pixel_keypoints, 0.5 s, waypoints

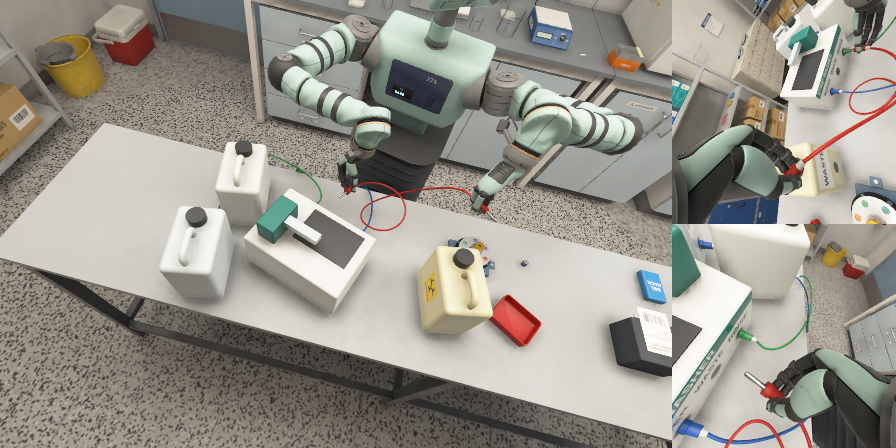R 40 -100 920, 13 87 48, -60 -31 73, 10, tips 13 28 105, 20 50 105, 5 52 105. L 321 -41 741, 13 59 80, 81 -52 26, 10, tips 13 -27 105, 21 -49 106, 6 -50 105. Base. Camera 853, 11 -52 -85

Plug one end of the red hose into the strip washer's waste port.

R501415531512472551506469540t503519493i498489496m500494497 L658412500647468498640474501t502486495i498510496m500505497 B500500500
